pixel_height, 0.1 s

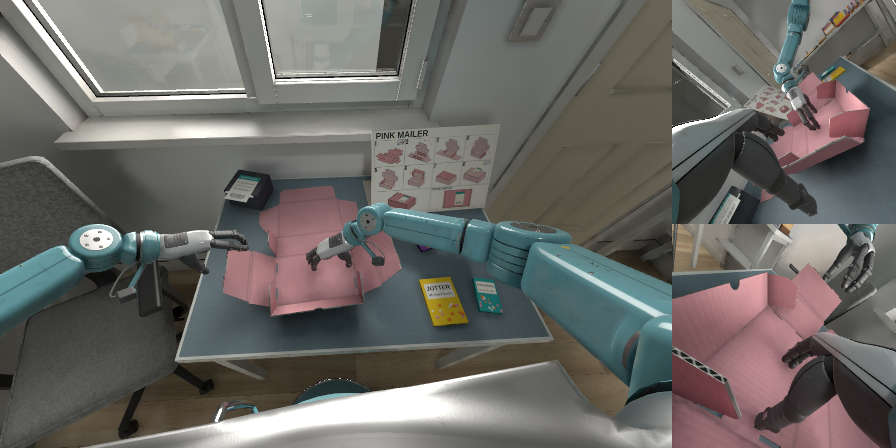R -14 638 334, -1 100 2, -100 0 -6, 83, tips 15 -2 124, 21 97 126, 4 96 125. L -269 520 291, 30 94 17, -85 35 -41, 96, tips 15 10 124, 21 -103 125, 4 -104 125. Base. Camera 654, 0 80 60, 100 0 0

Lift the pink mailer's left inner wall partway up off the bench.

R331267004498499495504t500500500i500499500m500508502 L229253134500505507493t500490502i500505501m500501500
